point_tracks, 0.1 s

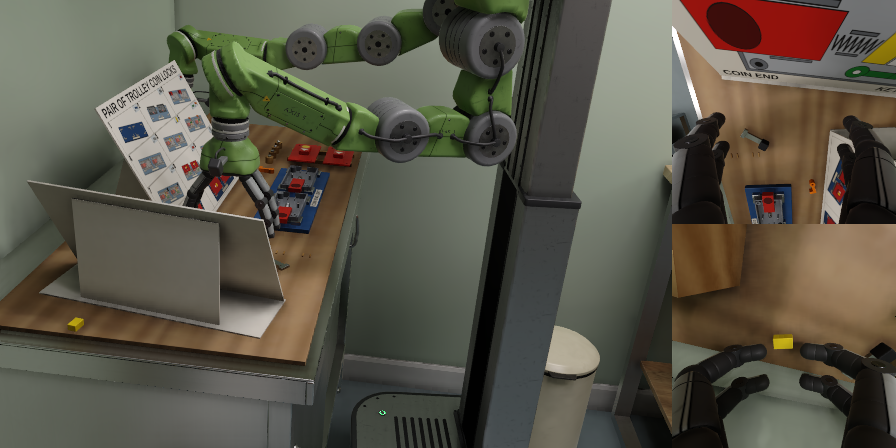R -417 -208 1850, -21 90 37, 21 41 -89, 32, tips 18 -24 131, 18 24 130, -18 24 130, -18 -24 130. L -179 -6 1222, -6 91 41, -98 -13 14, 126, tips 18 74 147, 18 -74 147, -18 -74 147, -18 74 147. Base. Camera 621, 6 -91 -41
0: (178.3, 96.3, 1.806)
1: (172.1, 138.6, 1.873)
2: (172.4, 144.9, 1.827)
3: (0.018, -0.024, 0.131)
4: (0.018, 0.024, 0.130)
5: (-0.018, 0.024, 0.130)
6: (-0.018, -0.024, 0.130)
10: (229.4, 152.2, 1.173)
11: (187.9, 214.0, 1.232)
12: (270.9, 225.3, 1.212)
13: (0.018, 0.074, 0.147)
14: (0.018, -0.074, 0.147)
15: (-0.018, -0.074, 0.147)
16: (-0.018, 0.074, 0.147)
base: (0.000, 0.000, 0.000)

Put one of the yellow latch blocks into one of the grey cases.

0: (178.6, 99.9, 1.810)
1: (171.9, 141.9, 1.877)
2: (172.4, 148.4, 1.831)
4: (0.018, 0.023, 0.130)
5: (-0.018, 0.023, 0.130)
10: (229.4, 152.1, 1.173)
11: (188.0, 213.9, 1.232)
12: (271.0, 225.2, 1.212)
